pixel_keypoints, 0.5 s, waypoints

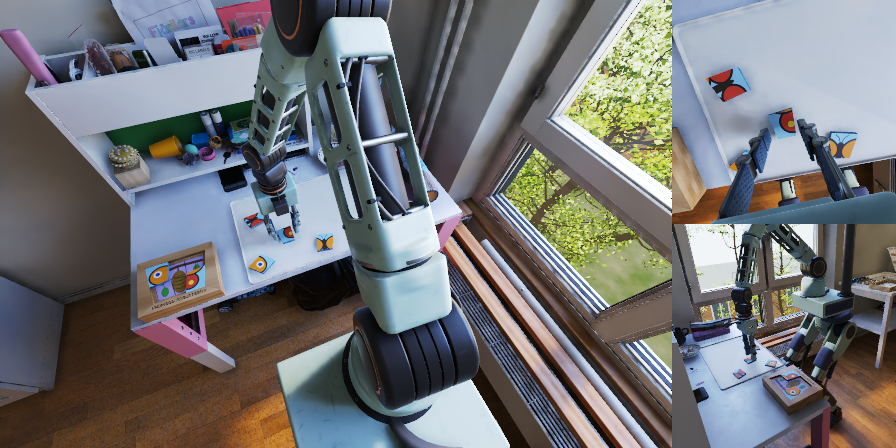R -143 15 822, 0 58 82, 91 -34 24, 49. Base. Head -22 55. Camera 728, 0 -57 -82

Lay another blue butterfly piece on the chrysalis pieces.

R443472517437517515461505515
